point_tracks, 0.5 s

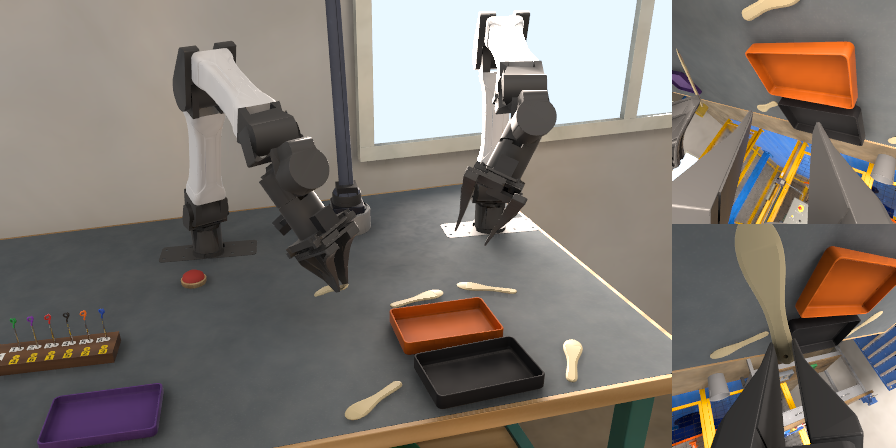R 3 89 951, 57 81 12, 69 -55 47, 14. L 225 13 1024, -47 88 -6, 87 44 -21, 50. Camera 1405, -4 -91 -42
0: (291.6, 217.0, 0.936)
1: (329.2, 288.2, 0.943)
2: (344.8, 274.8, 0.959)
10: (505.1, 166.5, 1.031)
11: (492.0, 240.4, 1.017)
12: (452.8, 221.3, 1.031)

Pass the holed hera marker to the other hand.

0: (278.7, 200.3, 0.956)
1: (337.6, 253.0, 0.958)
2: (346.7, 238.2, 0.974)
10: (486.5, 177.1, 1.053)
11: (453.0, 239.8, 1.024)
12: (421.8, 213.0, 1.050)
